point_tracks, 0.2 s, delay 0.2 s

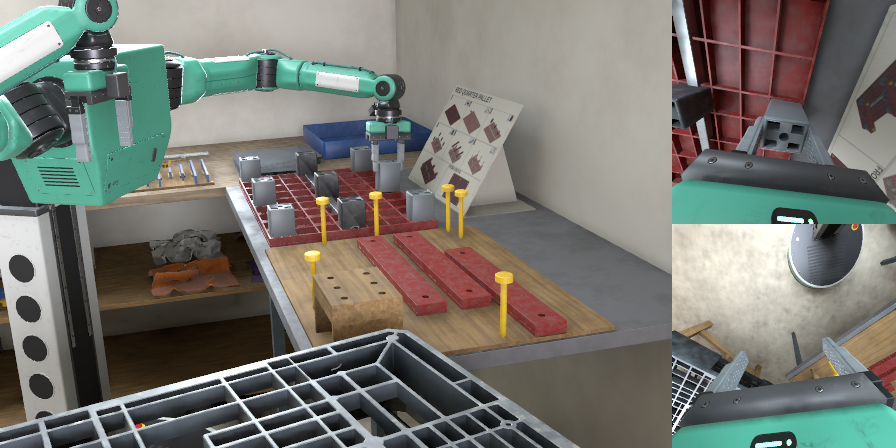R -362 -123 1261, 4 95 29, 29 -29 91, 110. L 138 -152 2137, 0 98 22, 98 -4 20, 56. Base. Camera 576, -4 -95 -29
0: (95.0, 67.6, 1.225)
1: (80.9, 153.8, 1.201)
2: (126.7, 136.8, 1.320)
10: (387.4, 120.7, 2.111)
11: (400.4, 165.5, 2.145)
12: (373.1, 166.4, 2.129)
base: (0.000, 0.000, 0.000)

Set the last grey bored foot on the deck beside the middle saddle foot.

0: (95.3, 67.7, 1.225)
1: (81.2, 153.8, 1.201)
2: (127.0, 136.9, 1.320)
10: (385.3, 125.7, 2.100)
11: (398.2, 169.4, 2.141)
12: (374.4, 171.5, 2.128)
